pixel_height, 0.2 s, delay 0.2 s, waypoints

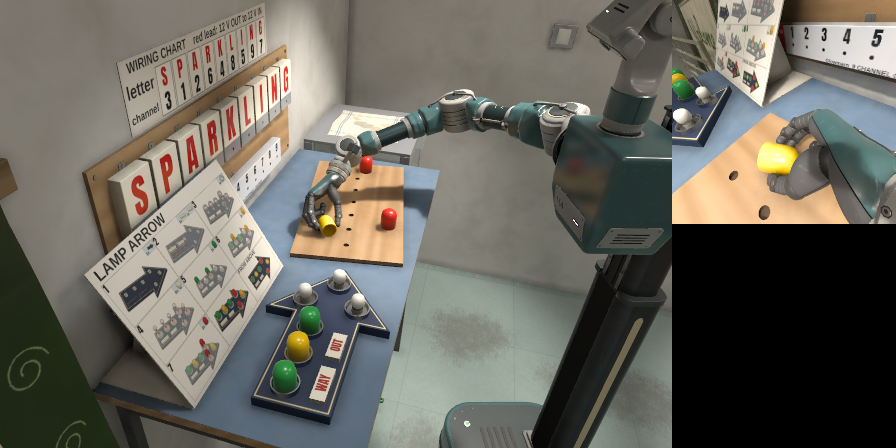R -5 720 1090, 20 71 -68, -96 -1 -29, 39, tips 15 19 125, 24 73 126, 7 73 126, -10 41 66, -21 39 60. Base. Camera 758, 2 55 83, 100 -3 0

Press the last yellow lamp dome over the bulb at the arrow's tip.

R325222038500500500480t504543483i497476493m498477491r500500497l501500496 B499500500
